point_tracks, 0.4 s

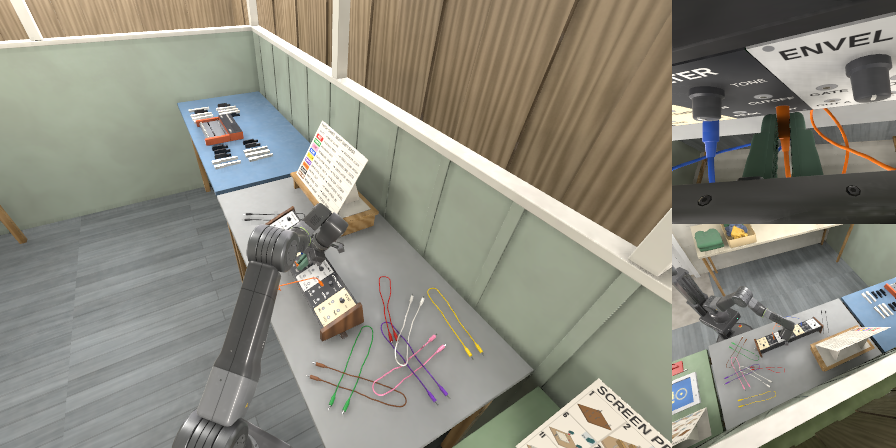R -134 155 1240, -59 65 49, 24 71 -66, 9. Base. Camera 1012, 2 -76 -65
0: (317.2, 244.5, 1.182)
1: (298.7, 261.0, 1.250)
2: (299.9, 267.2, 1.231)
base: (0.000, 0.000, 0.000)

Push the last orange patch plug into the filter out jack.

0: (316.8, 244.4, 1.182)
1: (298.4, 259.6, 1.256)
2: (300.4, 268.9, 1.227)
